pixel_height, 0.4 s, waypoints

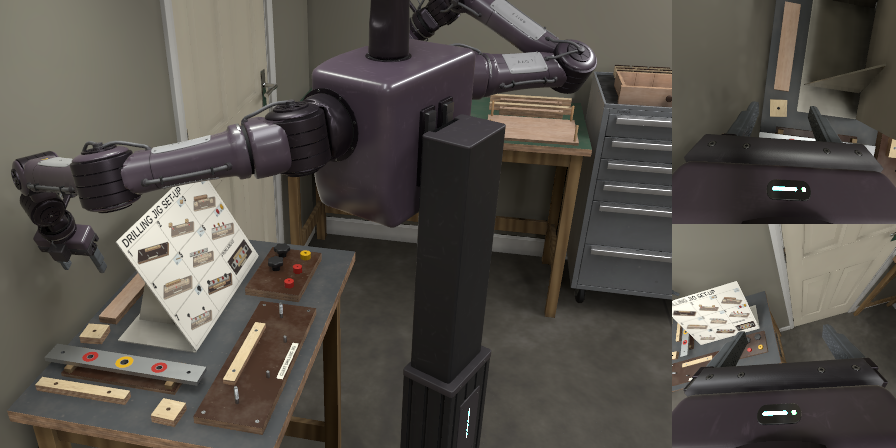R 104 452 1711, -71 66 26, 40 7 91, 110. L -551 774 1263, 8 91 41, 98 -1 -18, 72. Base. Camera 968, 0 47 88, 100 1 0

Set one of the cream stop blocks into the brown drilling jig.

R378059516 L094325034501494501500 B500500500
